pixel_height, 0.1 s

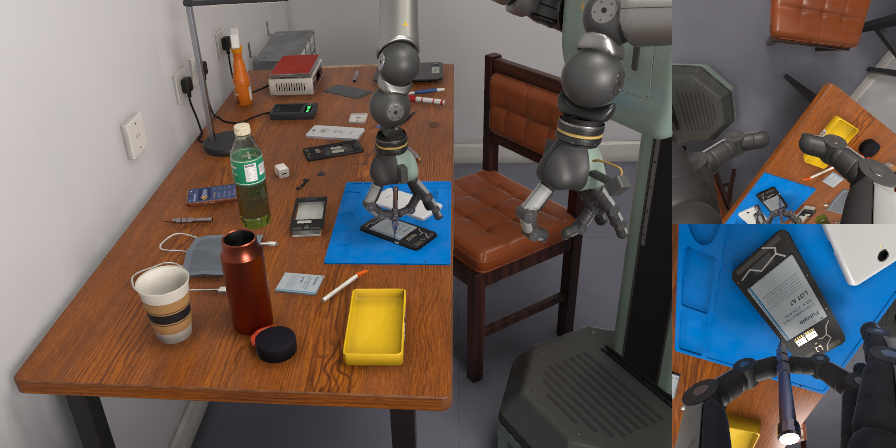R 62 709 1255, 1 100 -1, 95 0 31, 5, tips 0 -13 129, 23 81 144, 0 10 130, -23 81 144. L 266 553 884, -17 98 -8, -91 -18 -37, 26, tips 0 23 129, 23 -102 129, 0 -21 131, -23 -102 129. Base. Camera 770, -4 49 87, 100 8 0

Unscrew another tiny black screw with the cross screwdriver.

R395217058500443500495t500521484i500501500m500467467r500501500 L552238217500500500501t500501500i500500500m500500500 B500500500
